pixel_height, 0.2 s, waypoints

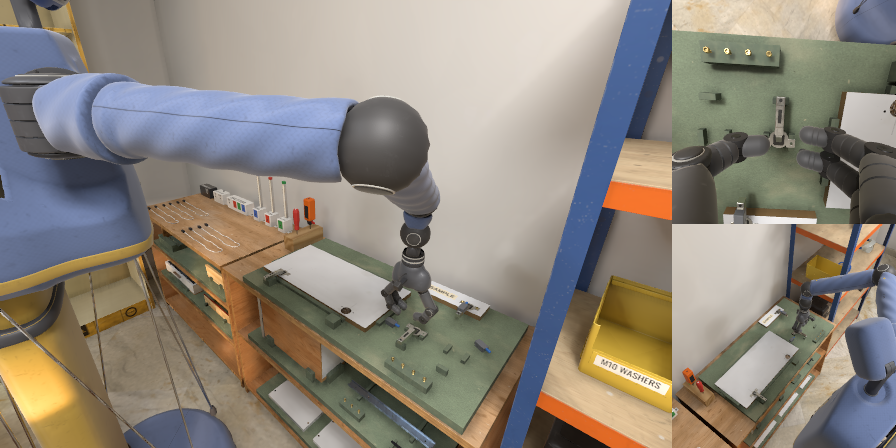R 203 634 778, 1 100 1, -72 0 69, 32, tips 0 -28 158, 15 27 160, -15 26 160. Base. Camera 751, 0 40 91, 100 1 0

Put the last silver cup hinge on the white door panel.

R409319100499500500500t500500500i500500500m500500500 B500500500
